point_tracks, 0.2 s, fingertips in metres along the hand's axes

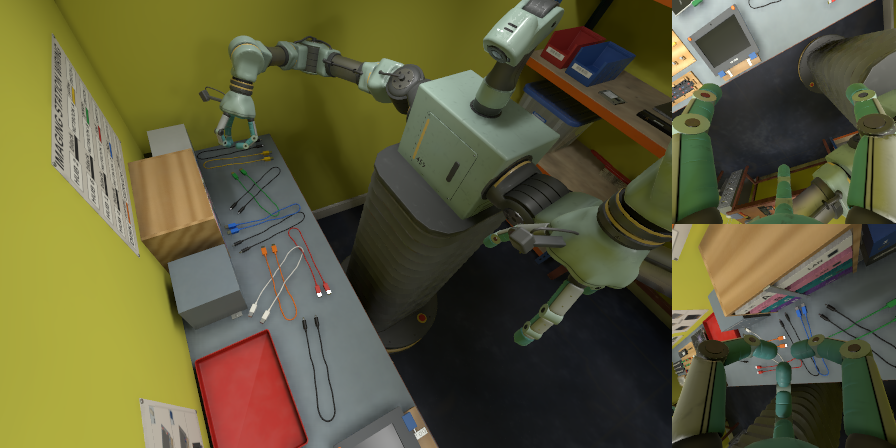R -299 -221 877, -29 87 39, 41 -25 88, 18, tips 0 -17 132, 15 8 132, -15 8 132. L 281 87 434, -9 56 82, -50 -74 45, 142, tips 0 82 147, 71 -41 147, -71 -41 147. Base. Camera 1714, 9 -56 -82
0: (237.8, 102.9, 0.831)
1: (226.0, 146.1, 0.861)
2: (235.4, 145.7, 0.894)
3 thumb: (0.000, -0.017, 0.132)
4 index: (0.015, 0.008, 0.132)
5 middle: (-0.015, 0.008, 0.132)
10: (601.3, 240.4, 0.335)
11: (491.6, 240.4, 0.471)
12: (582.9, 336.0, 0.397)
13 thumb: (0.000, 0.082, 0.147)
14 index: (0.071, -0.041, 0.147)
15 middle: (-0.071, -0.041, 0.147)
base: (0.000, 0.000, 0.000)

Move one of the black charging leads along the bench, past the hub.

0: (239.3, 102.2, 0.833)
1: (225.7, 144.5, 0.865)
2: (234.7, 143.9, 0.899)
3 thumb: (0.000, -0.018, 0.132)
4 index: (0.015, 0.009, 0.132)
5 middle: (-0.015, 0.009, 0.132)
10: (601.6, 240.5, 0.335)
11: (491.7, 240.4, 0.471)
12: (583.0, 336.0, 0.397)
